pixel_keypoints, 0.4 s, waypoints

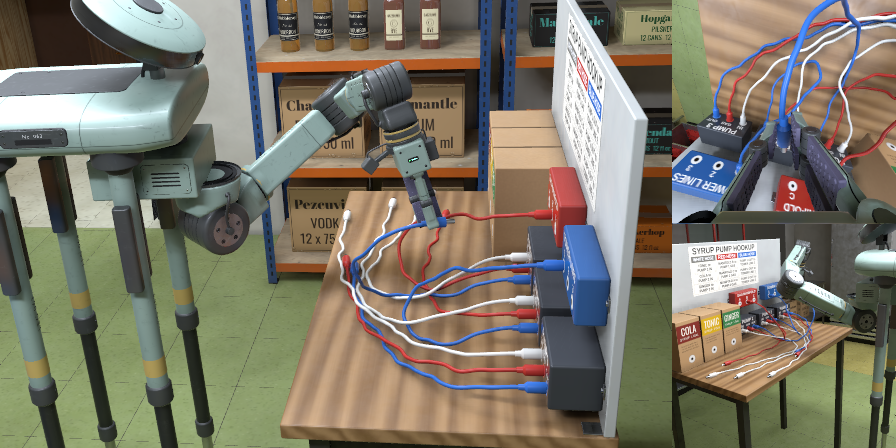R 167 -13 1519, 33 90 29, -8 -28 96, 17. Base. Camera 889, -5 -90 -42

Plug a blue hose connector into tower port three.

R582424440604526443602521434
